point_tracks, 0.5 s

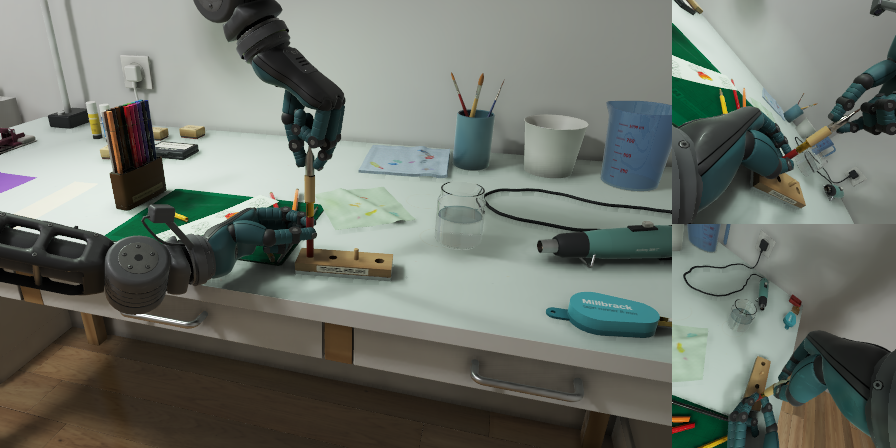R -32 -84 682, -6 91 42, 92 21 -32, 1, tips 15 35 124, 16 57 125, 7 45 66, -10 42 58. L -40 9 721, 100 3 0, -1 42 -91, 4, tips 16 -39 124, 22 -59 123, 5 -58 122, -10 -40 67. Base. Camera 372, 0 -90 -43
0: (314.3, 60.6, 0.632)
1: (302.4, 156.2, 0.686)
2: (317.4, 159.0, 0.679)
3: (0.015, 0.035, 0.124)
4: (0.016, 0.057, 0.125)
5: (0.007, 0.045, 0.066)
6: (-0.010, 0.042, 0.058)
10: (216.9, 227.2, 0.721)
11: (305.1, 233.9, 0.710)
12: (306.2, 226.1, 0.733)
13: (0.016, -0.039, 0.124)
14: (0.022, -0.059, 0.123)
15: (0.005, -0.058, 0.122)
16: (-0.010, -0.040, 0.067)
base: (0.000, 0.000, 0.000)

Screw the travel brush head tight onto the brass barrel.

0: (314.2, 60.6, 0.632)
1: (299.8, 155.6, 0.687)
2: (319.9, 159.4, 0.678)
3: (0.016, 0.029, 0.124)
4: (0.015, 0.063, 0.125)
5: (0.007, 0.045, 0.067)
6: (-0.010, 0.042, 0.059)
10: (216.9, 227.1, 0.721)
11: (305.2, 233.0, 0.713)
12: (306.1, 226.7, 0.731)
13: (0.018, -0.059, 0.116)
14: (0.021, -0.049, 0.119)
15: (0.005, -0.050, 0.118)
16: (-0.010, -0.040, 0.066)
